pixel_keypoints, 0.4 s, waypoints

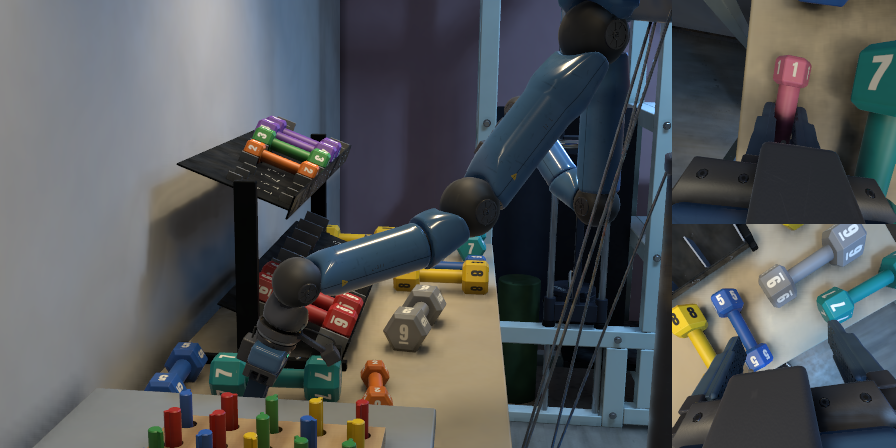R 349 -89 2239, -42 81 41, 50 -18 85, 94. L -134 289 1387, -34 90 25, 17 -21 96, 22. Base. Camera 587, 0 -98 -21

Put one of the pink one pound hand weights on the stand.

L438665498414763491412770506 B500500500
